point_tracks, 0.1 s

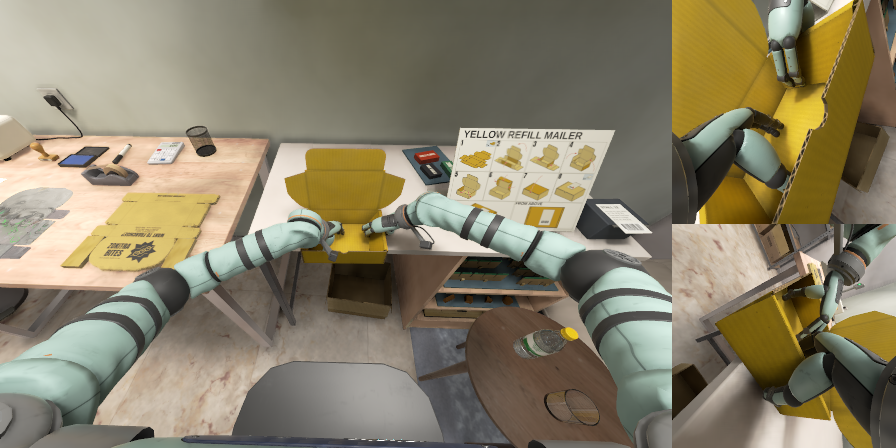R 124 32 689, -3 34 94, -100 -4 -2, 35, tips 12 16 105, 18 64 106, 3 62 106. L -9 59 679, 1 62 79, -51 68 -52, 81, tips 13 6 103, 18 -89 104, 4 -86 106. Base. Head 1 47. Camera 573, 0 -64 -77
0: (384.9, 219.4, 0.577)
1: (384.3, 233.7, 0.690)
2: (366.6, 233.0, 0.689)
3: (0.012, 0.016, 0.105)
4: (0.018, 0.064, 0.106)
5: (0.003, 0.062, 0.106)
10: (331.1, 217.3, 0.585)
11: (323.1, 255.0, 0.653)
12: (340.4, 230.9, 0.706)
13: (0.013, 0.006, 0.103)
14: (0.018, -0.089, 0.104)
15: (0.004, -0.086, 0.106)
base: (0.000, 0.000, 0.000)
head: (0.024, 0.813)

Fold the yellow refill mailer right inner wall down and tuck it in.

0: (381.8, 217.7, 0.586)
1: (382.7, 234.2, 0.695)
2: (369.0, 234.2, 0.696)
3: (0.014, 0.029, 0.102)
4: (0.018, 0.055, 0.104)
5: (0.003, 0.060, 0.104)
10: (331.3, 219.2, 0.595)
11: (322.9, 256.7, 0.660)
12: (339.9, 233.6, 0.714)
13: (0.012, 0.005, 0.103)
15: (0.005, -0.084, 0.108)
